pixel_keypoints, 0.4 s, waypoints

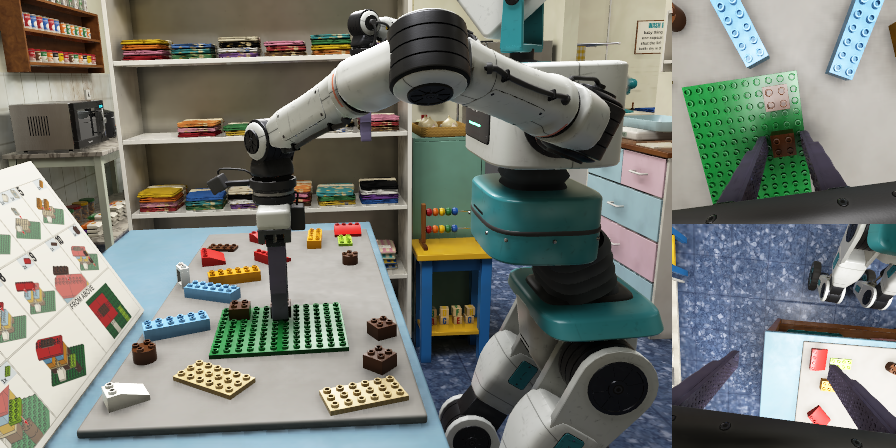R 73 -225 1441, 3 97 25, -3 25 -97, 128. L -88 126 915, 3 97 25, -7 -25 97, 48. Base. Camera 1222, -3 -97 -25

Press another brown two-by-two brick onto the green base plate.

R527290500 L447482484452583485452606484 B500500500
